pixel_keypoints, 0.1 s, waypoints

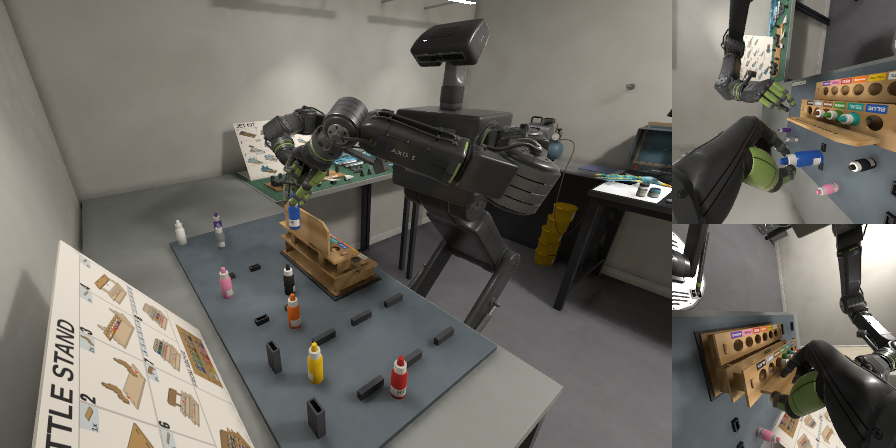R -115 -63 874, -23 97 -13, 91 17 -38, 13, tips 15 27 124, 15 67 126, 6 43 73, -10 40 63, -22 39 59. L -89 -56 690, -57 76 31, 7 42 -90, 6, tips 15 -31 124, 16 -60 126, 7 -45 62, -10 -43 56, -22 -42 51. Base. Camera 1283, -1 -91 -42

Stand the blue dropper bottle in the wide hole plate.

R445407531428465534440469531t500499500i500500500m500501501r500500503l501500500 L514358483482432485481428477t501489497i501510497m500500500r501501501l500500500 B500500500
